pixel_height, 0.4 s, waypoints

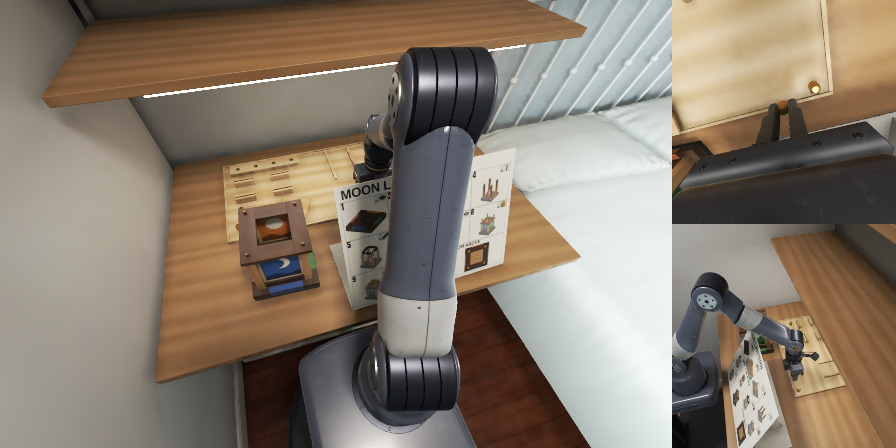R 105 603 550, -1 100 1, 96 0 28, 15. Base. Camera 655, 0 80 60, 100 0 0

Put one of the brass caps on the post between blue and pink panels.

R339188154500500500485 B500500500
